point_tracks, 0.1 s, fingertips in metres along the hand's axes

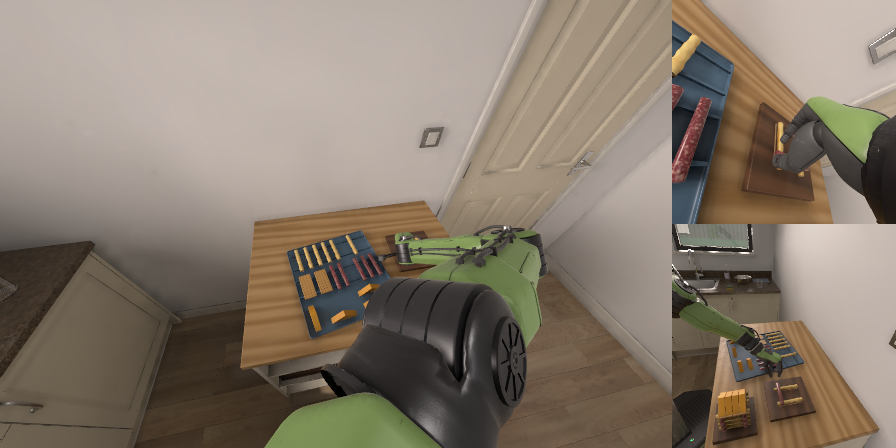R 267 111 901, 28 57 77, 7 -81 57, 11, tips 15 28 124, 15 65 126, 6 43 74, -10 40 66. Base. Head -52 46. Camera 799, 0 -69 -72
0: (399.5, 234.9, 0.809)
1: (401.7, 254.1, 0.892)
2: (401.0, 247.3, 0.910)
3 thumb: (0.015, 0.028, 0.124)
4 index: (0.015, 0.065, 0.126)
5 middle: (0.006, 0.043, 0.074)
6 ring: (-0.010, 0.040, 0.066)
base: (0.000, 0.000, 0.000)
head: (-0.909, 0.805)

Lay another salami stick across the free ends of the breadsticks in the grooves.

0: (393.2, 236.3, 0.807)
1: (395.2, 255.7, 0.890)
2: (395.7, 248.9, 0.907)
3 thumb: (0.015, 0.029, 0.124)
